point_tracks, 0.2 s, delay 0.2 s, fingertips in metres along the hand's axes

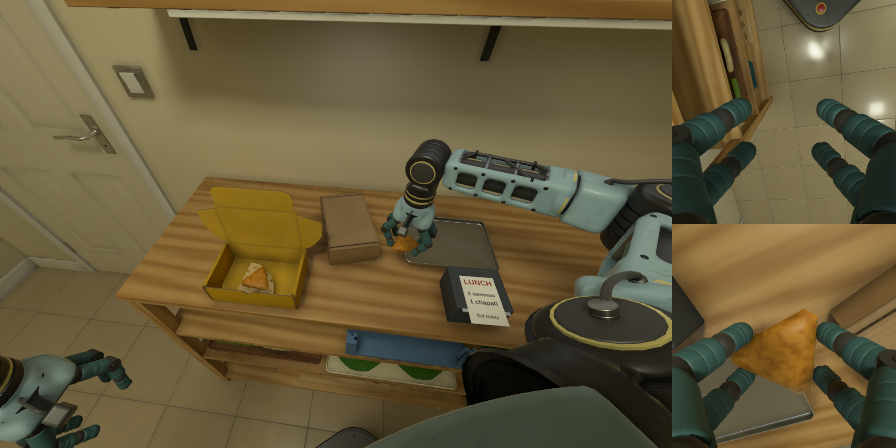R 168 42 637, 0 68 73, -87 -36 34, 42, tips 19 -29 130, 19 30 131, -19 30 131, -19 -31 131. L -354 264 392, 14 62 77, -28 77 -57, 44, tips 18 30 131, 19 -30 131, -19 -30 131, -19 30 131. Base. Head -28 46. Camera 1472, 0 -69 -73
0: (415.5, 203.6, 0.549)
1: (417.3, 245.3, 0.626)
2: (392.4, 235.5, 0.647)
3 thumb: (0.019, -0.029, 0.130)
4 index: (0.019, 0.030, 0.131)
5 middle: (-0.019, 0.030, 0.131)
6 ring: (-0.019, -0.031, 0.131)
10: (7.9, 389.9, 0.300)
11: (78.3, 427.3, 0.374)
12: (113.1, 377.1, 0.410)
13 thumb: (0.018, 0.030, 0.131)
14 index: (0.019, -0.030, 0.131)
15 middle: (-0.019, -0.030, 0.131)
16 ring: (-0.019, 0.030, 0.131)
base: (0.000, 0.000, 0.000)
head: (-0.490, 0.811)

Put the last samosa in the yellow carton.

0: (368.4, 221.3, 0.513)
1: (375.0, 263.7, 0.589)
2: (352.0, 252.3, 0.611)
3 thumb: (0.019, -0.028, 0.130)
4 index: (0.019, 0.027, 0.130)
5 middle: (-0.019, 0.027, 0.130)
6 ring: (-0.019, -0.028, 0.130)
10: (7.7, 390.1, 0.300)
11: (78.4, 427.1, 0.374)
12: (112.9, 377.4, 0.410)
